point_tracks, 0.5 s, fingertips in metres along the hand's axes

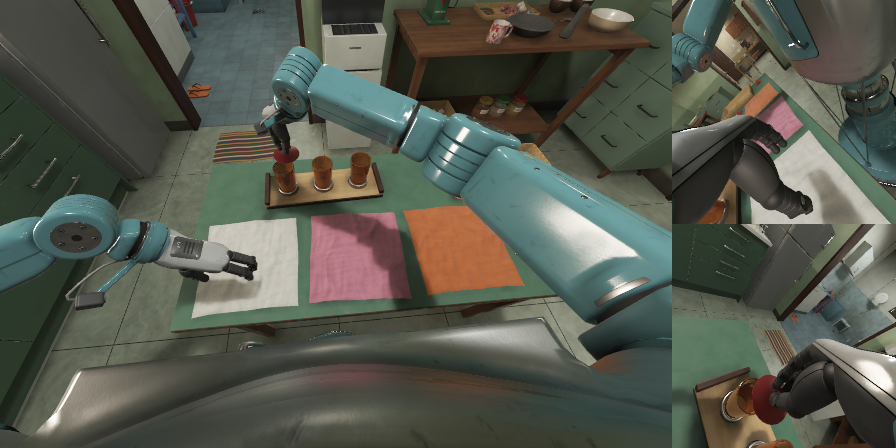R -133 -195 566, 0 51 86, -58 -70 41, 5, tips 15 36 124, 21 54 124, 3 57 125. L -222 105 455, 0 50 86, -100 8 -5, 75, tips 15 -1 124, 21 -91 125, 4 -92 125. Base. Camera 1347, 0 -51 -86
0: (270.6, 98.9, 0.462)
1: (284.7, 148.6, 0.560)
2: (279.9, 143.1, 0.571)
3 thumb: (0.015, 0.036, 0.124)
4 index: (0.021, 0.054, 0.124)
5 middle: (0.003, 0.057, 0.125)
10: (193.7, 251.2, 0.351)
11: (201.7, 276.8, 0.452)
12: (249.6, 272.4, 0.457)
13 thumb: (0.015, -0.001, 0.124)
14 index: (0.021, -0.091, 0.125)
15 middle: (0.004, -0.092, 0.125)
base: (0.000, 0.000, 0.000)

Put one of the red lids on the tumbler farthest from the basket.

0: (265.5, 110.4, 0.480)
1: (279.4, 156.1, 0.579)
2: (275.8, 151.6, 0.587)
3 thumb: (0.015, 0.041, 0.122)
4 index: (0.021, 0.051, 0.123)
5 middle: (0.004, 0.053, 0.123)
10: (193.6, 251.2, 0.351)
11: (201.7, 276.8, 0.452)
12: (249.6, 272.3, 0.457)
